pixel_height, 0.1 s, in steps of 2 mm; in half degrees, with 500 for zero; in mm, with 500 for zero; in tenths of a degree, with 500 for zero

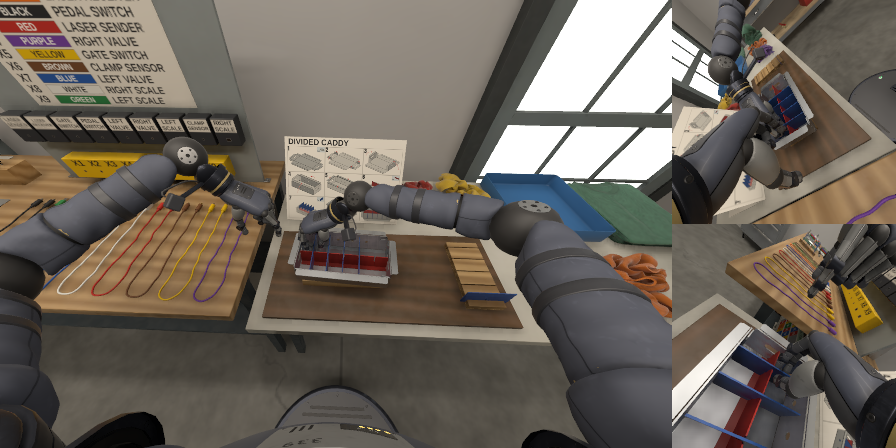R -65 533 398, -8 100 -1, -99 -8 7, 6, tips 15 36 124, 23 57 125, 6 57 124, -10 43 56, -22 42 51. L -187 427 366, 0 100 0, -100 0 7, 47, tips 15 -4 124, 15 -89 125, 7 -44 75, -10 -40 66, -21 -39 60. Base. Camera 1393, 0 74 68, 100 0 0

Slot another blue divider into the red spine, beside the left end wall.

R313246430500500500517t500492499i500511500m500508501r500497505l500498504 L261231483500500500501t500500500i500500500m500500500r500500500l500500500 B500500500
